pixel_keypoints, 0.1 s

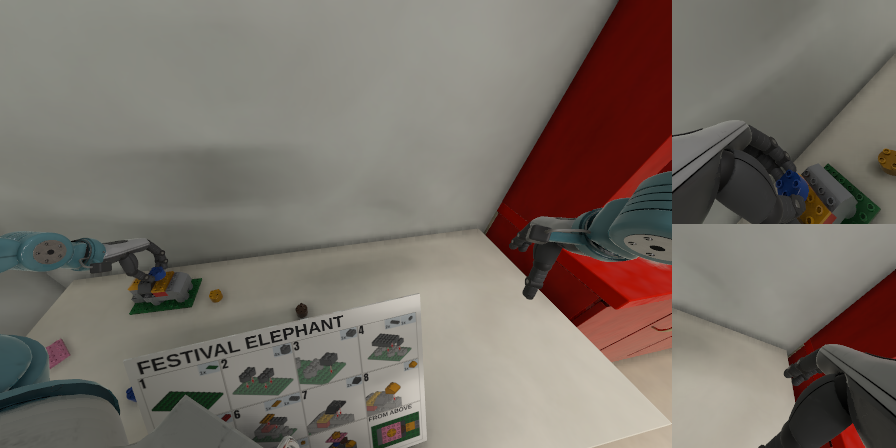R 344 77 411, 0 76 65, 40 -60 70, 96, tips 15 -12 123, 21 106 124, 4 106 125. L -470 124 583, 12 75 64, -3 65 -76, 24, tips 14 -28 124, 24 -66 125, 6 -67 125. Base. Camera 585, 0 -76 -65

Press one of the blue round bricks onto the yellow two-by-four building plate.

R728484501 L287521503316577512324563493t502476492i498513496m500513495 B500500500
